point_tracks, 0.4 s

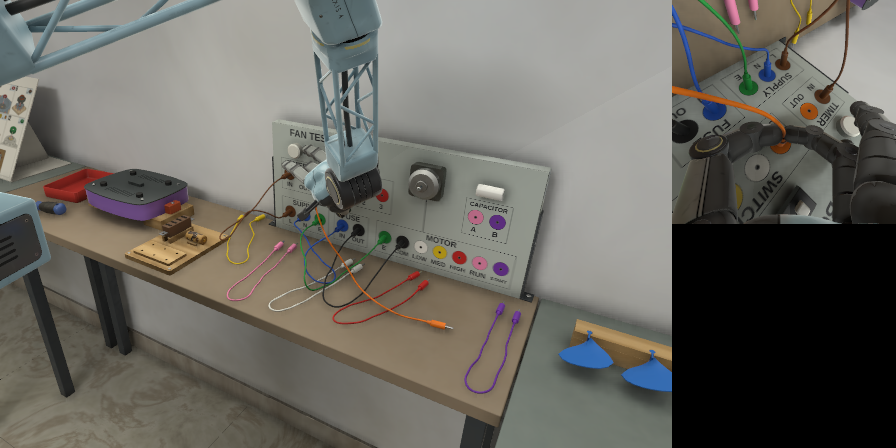R -34 -83 1140, -24 -2 97, -60 -78 -16, 0, tips 0 -13 155, 30 95 176, 0 9 158, -30 94 176. Camera 601, 2 -89 -45
0: (332.4, 185.5, 1.023)
1: (323.3, 191.5, 1.141)
2: (318.2, 184.9, 1.138)
3: (0.000, -0.013, 0.155)
4: (0.030, 0.095, 0.176)
5: (0.000, 0.009, 0.158)
6: (-0.030, 0.094, 0.176)

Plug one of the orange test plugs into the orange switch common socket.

0: (333.2, 184.4, 1.024)
1: (325.9, 193.0, 1.144)
2: (316.5, 180.9, 1.137)
3: (0.000, -0.024, 0.158)
4: (0.030, 0.119, 0.162)
5: (0.000, 0.021, 0.160)
6: (-0.030, 0.119, 0.162)
